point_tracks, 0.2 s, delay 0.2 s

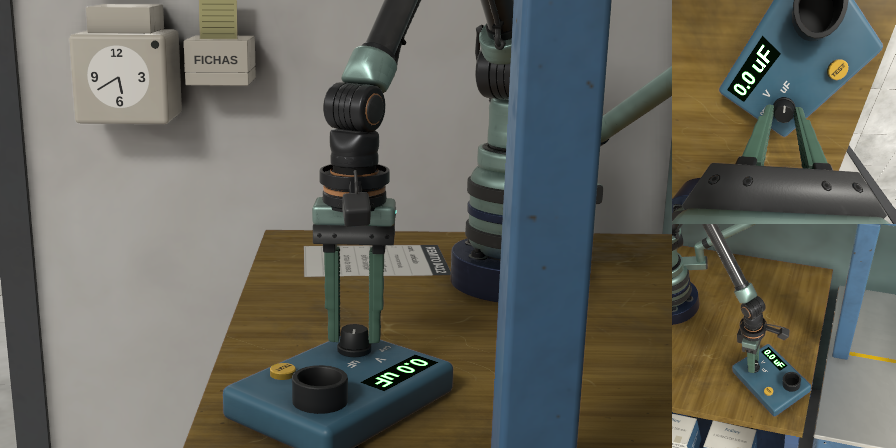R 19 110 993, 0 96 28, -100 -2 9, 30. Camera 1232, 0 -96 -27
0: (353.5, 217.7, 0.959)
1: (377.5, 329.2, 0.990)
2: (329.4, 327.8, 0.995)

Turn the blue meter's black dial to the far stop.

0: (353.4, 221.5, 0.960)
1: (396.7, 333.4, 0.990)
2: (310.4, 330.6, 0.998)
